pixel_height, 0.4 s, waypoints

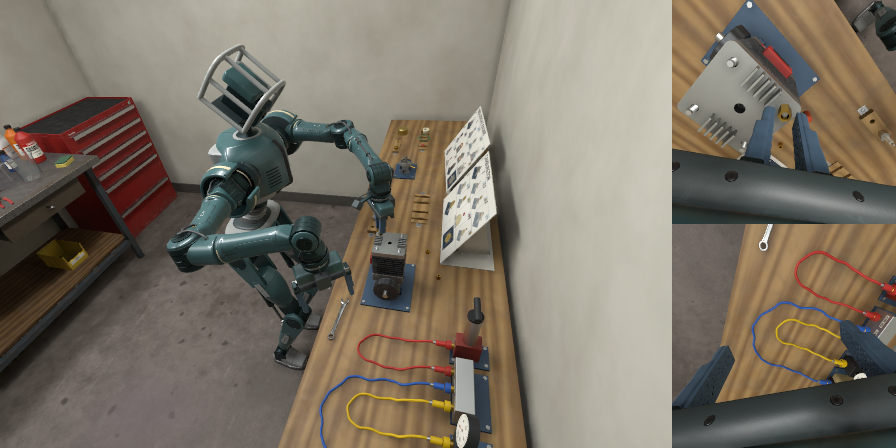R -83 683 547, 11 99 -4, 94 -9 32, 110. L 80 750 883, 1 100 1, -31 -1 95, 20. Base. Camera 992, -6 63 77, 100 9 0

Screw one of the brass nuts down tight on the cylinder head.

R327297309 L379227239499413500500 B500501500
